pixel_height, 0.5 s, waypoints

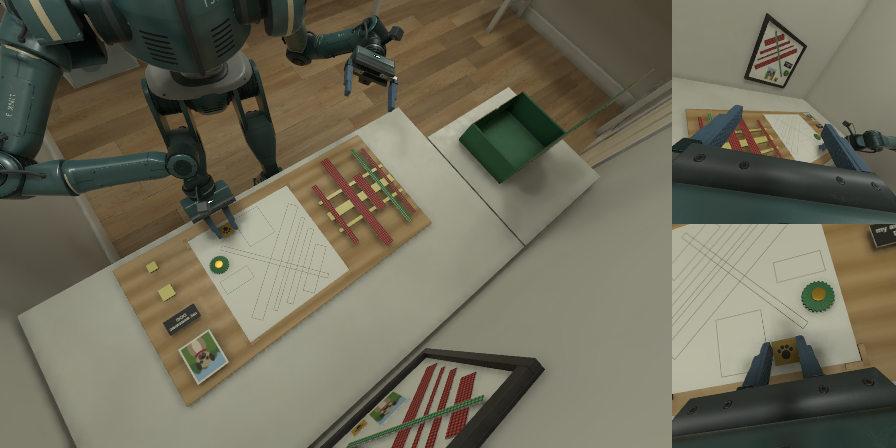R -177 770 261, 32 84 -43, -80 -1 -60, 33. L 168 562 547, -7 7 -100, -97 -26 5, 110. Base. Camera 802, 14 93 35, 99 -15 0

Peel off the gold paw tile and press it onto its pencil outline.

R225228030500500500507 B500500500
